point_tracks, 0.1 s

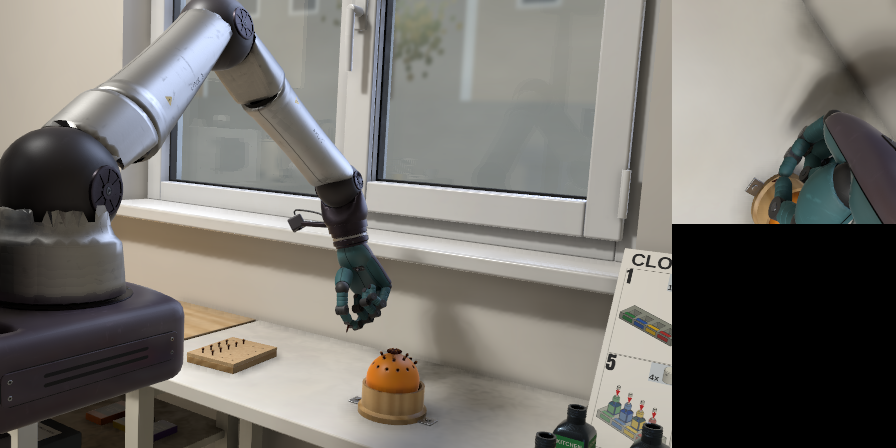R 24 170 1185, -15 86 -49, 55 48 68, 0, tips 17 37 106, 19 52 108, 7 43 67, -10 41 60, -21 40 54. Base. Camera 410, 5 -99 -12
0: (359.3, 262.2, 1.244)
1: (346.3, 324.9, 1.178)
2: (352.9, 329.6, 1.191)
3: (0.017, 0.037, 0.106)
4: (0.019, 0.052, 0.108)
5: (0.007, 0.043, 0.067)
6: (-0.010, 0.041, 0.060)
7: (-0.021, 0.040, 0.054)
base: (0.000, 0.000, 0.000)

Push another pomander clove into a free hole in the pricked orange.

0: (396.2, 270.6, 1.232)
1: (384.8, 328.8, 1.153)
2: (389.8, 335.1, 1.166)
3: (0.017, 0.039, 0.105)
4: (0.019, 0.050, 0.107)
6: (-0.011, 0.042, 0.060)
